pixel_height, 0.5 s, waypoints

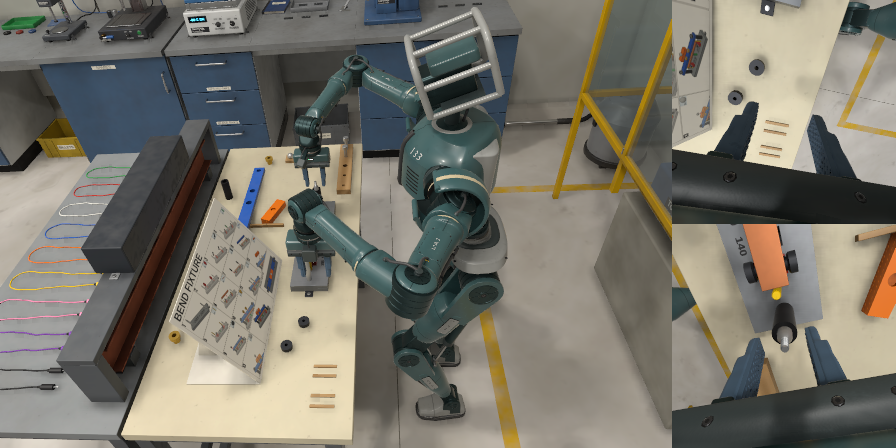R -152 970 1275, 0 100 -1, -100 0 6, 42. L -127 884 805, 0 100 -1, 100 0 -7, 51. Base. Camera 1099, -6 67 74, 100 9 0

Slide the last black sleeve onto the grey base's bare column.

R299164167500501500506 L315270215 B500500500
